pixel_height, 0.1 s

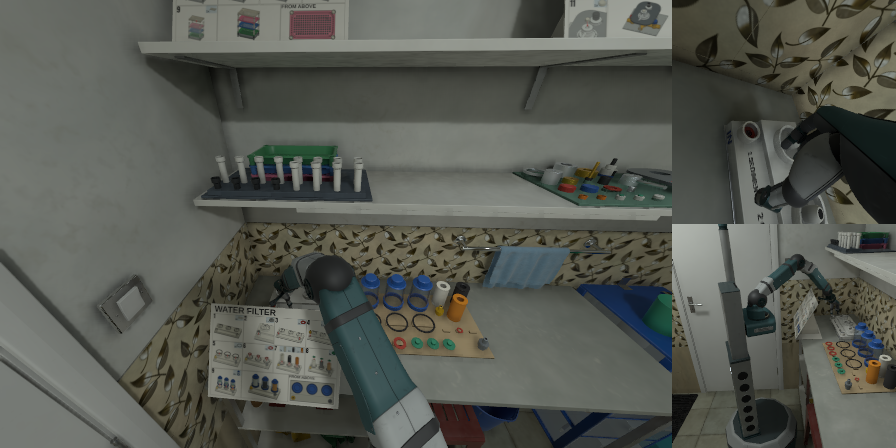R -214 752 657, 9 99 7, -62 0 78, 41, tips 16 7 124, 15 82 126, 6 43 74. Base. Camera 847, 0 50 86, 100 0 0

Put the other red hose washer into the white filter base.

R297298100499508500483t500512500i500488500m500500500 B500500500
